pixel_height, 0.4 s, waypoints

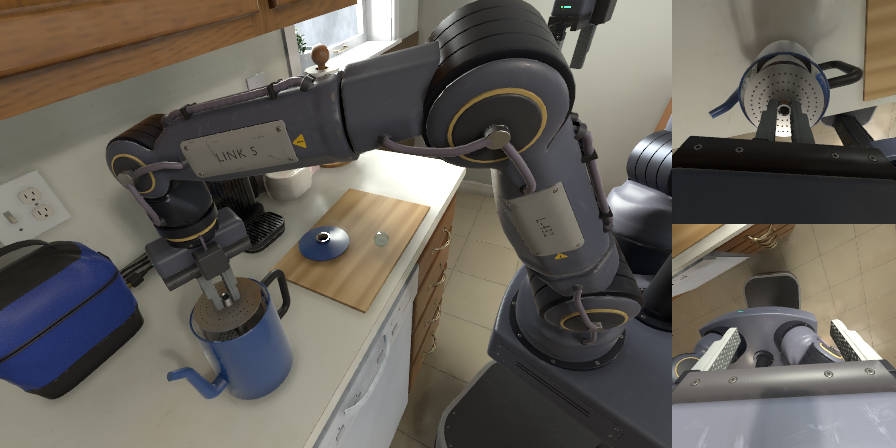R 401 204 663, 0 100 0, 78 0 63, 110. L -202 361 314, 0 100 0, 78 0 63, 15. Base. Camera 549, -7 62 78, 99 11 0

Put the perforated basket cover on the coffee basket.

R562068345500500500500 L230307160500500500485 B500500500
